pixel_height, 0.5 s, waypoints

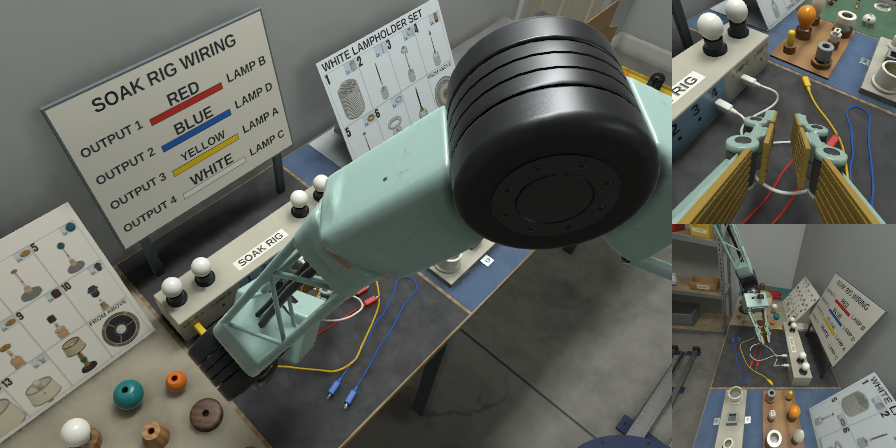R -30 837 539, 30 62 72, 92 1 -39, 19. Base. Camera 944, 0 78 63, 100 0 0

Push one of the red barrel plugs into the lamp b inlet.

R358268095500556499500 B500500500
